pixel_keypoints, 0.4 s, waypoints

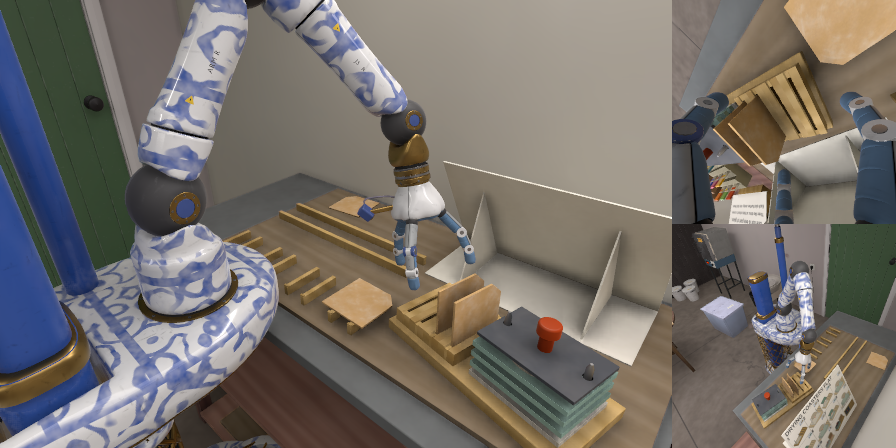R 162 72 768, 20 96 21, 47 -29 83, 133, tips 0 -74 147, 65 38 148, -65 38 148. Base. Camera 1360, -4 -88 -47

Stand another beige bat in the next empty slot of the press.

R544483536533601572554542558t500498500i502500498m499501498 B500500500
